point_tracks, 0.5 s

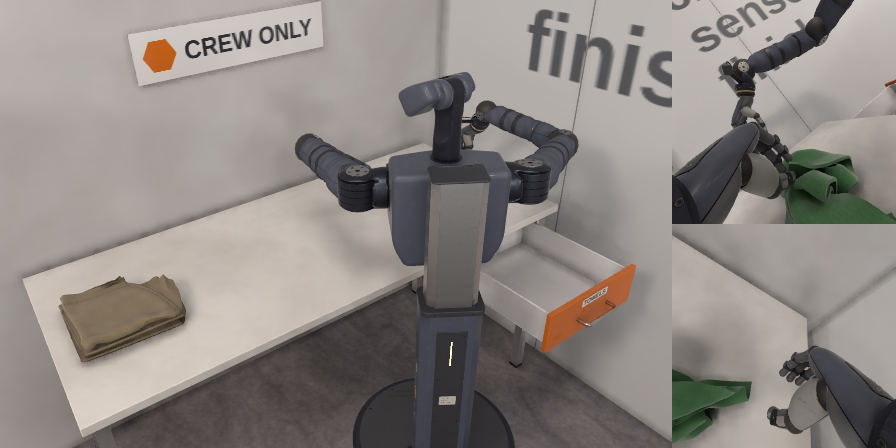R 477 -255 2185, 6 88 47, -32 -43 84, 46, tips 15 16 124, 21 78 125, 4 77 125, -13 79 122, -28 81 109. L 340 -122 2105, 69 51 50, -68 70 21, 6, tips 14 -33 125, 21 -60 126, 4 -49 125, -13 -47 121, -27 -49 109. Base. Camera 1877, -4 -86 -51
0: (465.0, 123.2, 2.129)
1: (468.1, 157.2, 2.158)
2: (459.0, 151.4, 2.213)
3: (0.015, 0.016, 0.124)
4: (0.021, 0.078, 0.125)
5: (0.004, 0.077, 0.125)
6: (-0.013, 0.079, 0.122)
7: (-0.028, 0.081, 0.109)
10: (408.7, 170.2, 2.044)
11: (427.3, 191.6, 2.108)
12: (432.6, 186.3, 2.102)
13: (0.014, -0.033, 0.125)
14: (0.021, -0.060, 0.126)
15: (0.004, -0.049, 0.125)
16: (-0.013, -0.047, 0.121)
17: (-0.027, -0.049, 0.109)
base: (0.000, 0.000, 0.000)

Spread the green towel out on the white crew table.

0: (465.0, 123.2, 2.129)
1: (468.0, 157.2, 2.158)
2: (459.0, 151.4, 2.213)
10: (408.8, 170.1, 2.044)
11: (428.0, 190.9, 2.107)
12: (432.0, 186.9, 2.103)
13: (0.021, -0.079, 0.099)
14: (0.020, -0.034, 0.114)
15: (0.005, -0.038, 0.118)
16: (-0.013, -0.048, 0.121)
